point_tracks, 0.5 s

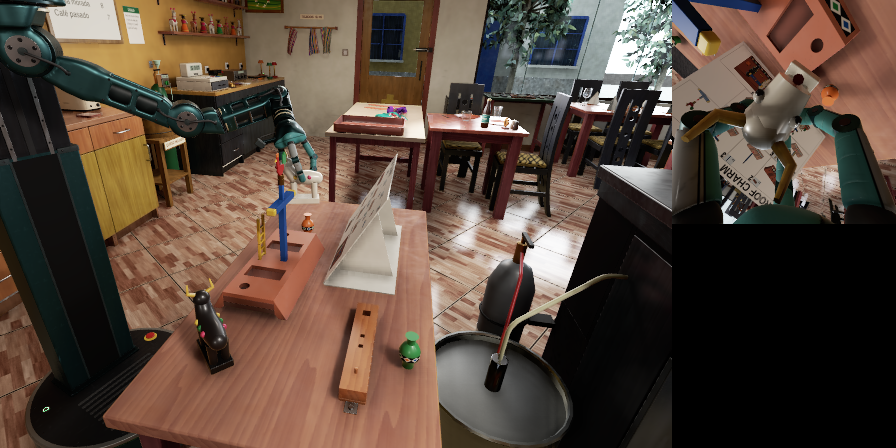R -95 -136 1054, 31 94 17, -3 -17 99, 42, tips 0 -44 152, 19 11 150, -19 11 152. Base. Camera 558, 3 -90 -44
0: (287.9, 134.4, 1.034)
1: (301.1, 175.9, 1.023)
2: (302.4, 175.1, 1.084)
3: (0.000, -0.044, 0.152)
4: (0.019, 0.011, 0.150)
5: (-0.019, 0.011, 0.152)
base: (0.000, 0.000, 0.000)

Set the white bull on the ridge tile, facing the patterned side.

0: (276.3, 167.3, 1.032)
1: (283.3, 209.4, 1.011)
2: (289.5, 208.8, 1.056)
3: (-0.001, -0.024, 0.147)
4: (0.021, 0.002, 0.149)
5: (-0.005, -0.007, 0.142)
